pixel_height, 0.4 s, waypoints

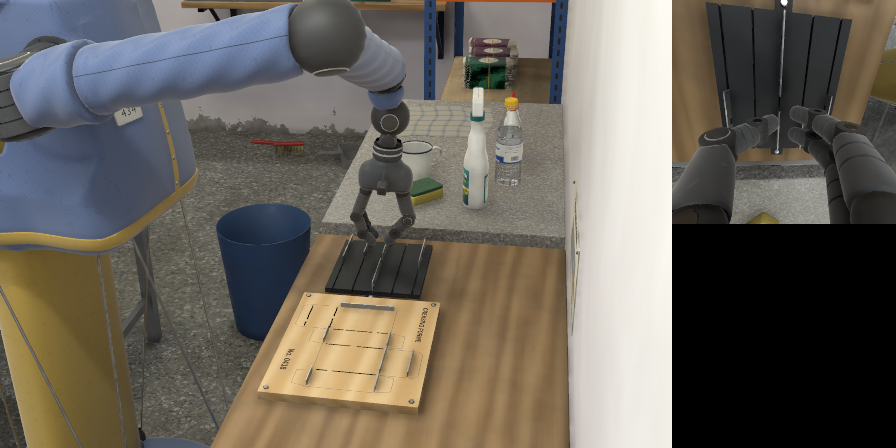R 62 870 1721, -8 100 2, -97 -9 21, 13, tips 0 -18 177, 15 17 178, -15 17 178. Base. Camera 936, -2 44 90, 100 4 0

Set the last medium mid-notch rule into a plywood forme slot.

R384232059501500499501t500500500i500499500m500500500 B500500500
